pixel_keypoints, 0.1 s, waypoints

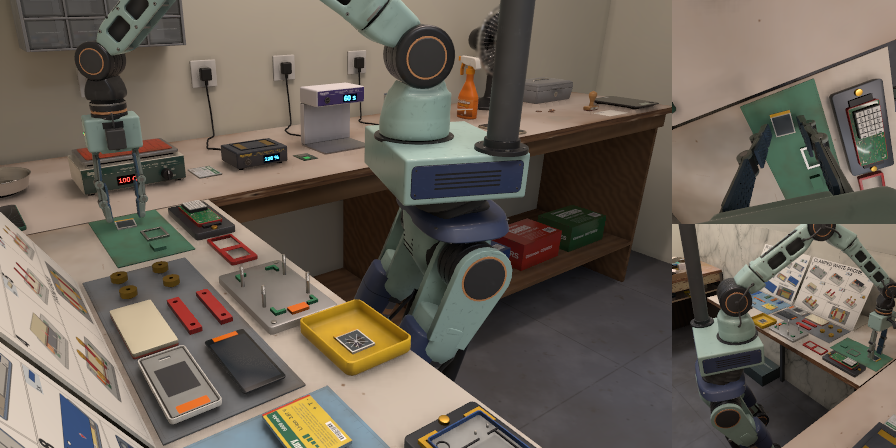R -416 -32 1075, 0 93 38, 88 -18 44, 47. Base. Camera 414, 0 -93 -38

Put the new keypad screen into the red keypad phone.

R280387500271480500306471501 B500500500
